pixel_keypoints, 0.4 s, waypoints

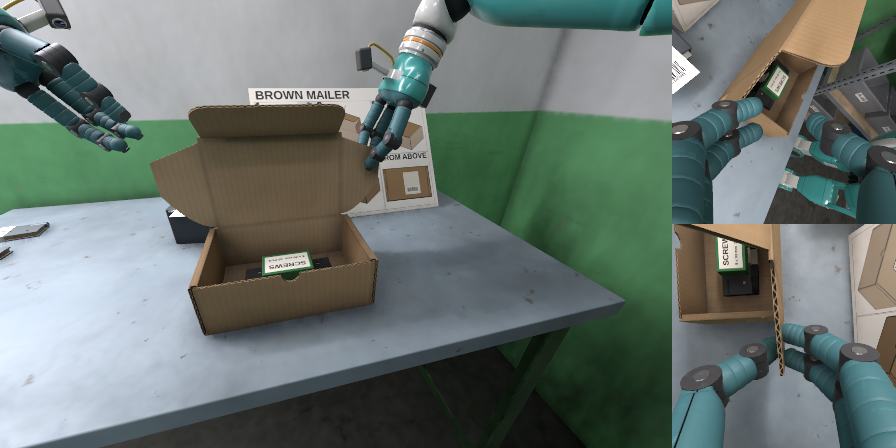R 53 -103 416, -41 85 33, -25 -45 86, 0, tips 0 -9 144, 12 4 145, -12 5 146. L -244 -112 291, 76 55 35, 53 -21 -82, 34, tips 0 27 145, 12 -25 147, -12 -25 147. Base. Camera 268, 0 -88 -47

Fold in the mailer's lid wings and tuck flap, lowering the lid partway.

R569286500t500525485i500481489m500480489 L186196524284356552299361567t500500500i500500500m500500500 B500500500
